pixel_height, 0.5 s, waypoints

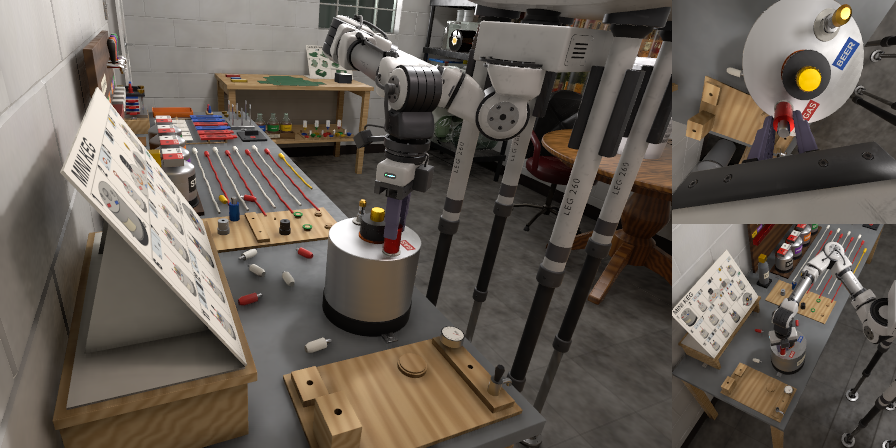R 122 311 648, 1 100 -1, 48 0 88, 26. Base. Camera 518, 3 43 90, 100 -7 0

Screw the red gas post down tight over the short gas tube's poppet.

R394227206500501500510 B500500500
